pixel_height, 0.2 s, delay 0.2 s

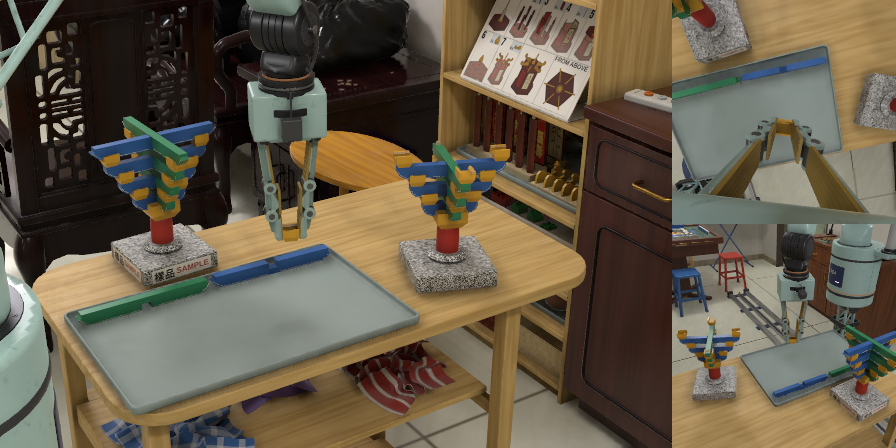R -83 760 1609, 0 100 0, 98 0 18, 27. Base. Camera 923, 0 43 90, 100 1 0

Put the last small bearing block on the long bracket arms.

R310183223500535500473 B500500500
